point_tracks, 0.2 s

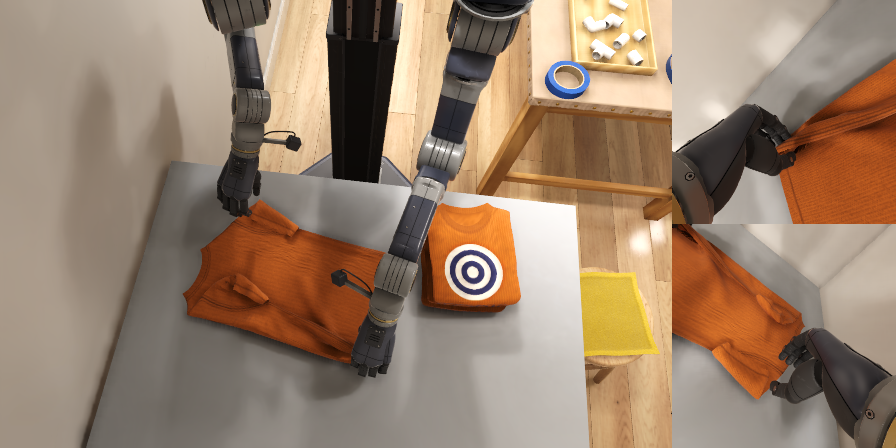R -194 -52 1132, 1 39 92, -37 86 -35, 36, tips 15 21 125, 21 72 126, 4 72 125, -12 73 122, -27 74 109. L 58 273 1053, 1 42 91, 34 -86 39, 19, tips 15 -30 124, 21 -63 126, 4 -63 126, -13 -64 122, -27 -66 109. Base. Camera 1890, -1 -39 -92
0: (240.2, 175.2, 1.022)
1: (255.3, 189.9, 1.142)
2: (244.8, 210.5, 1.122)
3: (0.015, 0.021, 0.125)
4: (0.021, 0.072, 0.126)
5: (0.004, 0.072, 0.125)
6: (-0.012, 0.073, 0.122)
7: (-0.027, 0.074, 0.109)
10: (365.3, 339.9, 0.944)
11: (365.3, 342.8, 1.061)
12: (359.6, 360.2, 1.046)
13: (0.015, -0.030, 0.124)
14: (0.021, -0.063, 0.126)
15: (0.004, -0.063, 0.126)
16: (-0.013, -0.064, 0.122)
17: (-0.027, -0.066, 0.109)
base: (0.000, 0.000, 0.000)

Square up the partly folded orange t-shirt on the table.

0: (240.2, 175.1, 1.022)
1: (255.4, 189.7, 1.142)
2: (244.8, 210.4, 1.122)
5: (0.004, 0.072, 0.126)
6: (-0.012, 0.073, 0.121)
10: (365.1, 339.6, 0.945)
11: (364.5, 344.4, 1.060)
12: (360.0, 358.0, 1.048)
13: (0.015, -0.034, 0.124)
14: (0.021, -0.057, 0.126)
15: (0.004, -0.059, 0.126)
16: (-0.013, -0.059, 0.122)
17: (-0.027, -0.061, 0.109)
